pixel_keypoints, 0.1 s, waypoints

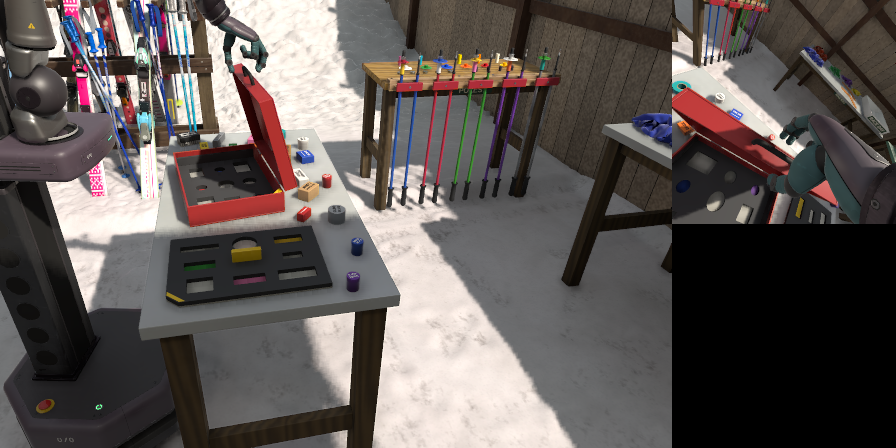R -246 -423 1308, -3 85 52, 93 -17 33, 56, tips 15 12 124, 24 84 125, 7 82 126, -10 40 66, -21 39 59. Base. Camera 1471, 3 -85 -52

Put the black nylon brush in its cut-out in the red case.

R406183493395256494423253494t500499500i500498500m500500500r500500500l500500499
